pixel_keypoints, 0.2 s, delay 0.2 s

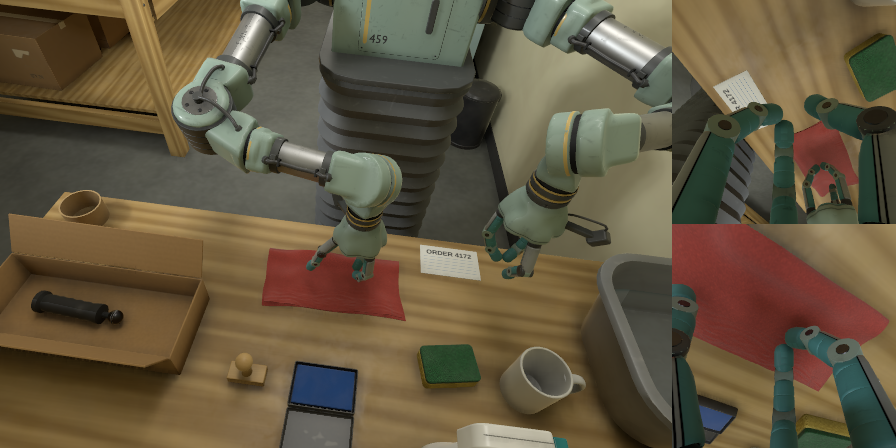R 36 89 759, -6 65 76, 100 9 1, 54, tips 0 -85 146, 9 5 147, -9 5 147. L 285 56 652, -6 65 75, -3 75 -66, 16, tips 0 29 147, 9 -5 147, -8 -5 146. Camera 676, 6 -65 -75

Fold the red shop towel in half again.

R523518524500572521533576521t500500500i500500500m500500500 L698476500t500500500i501499499m500500501
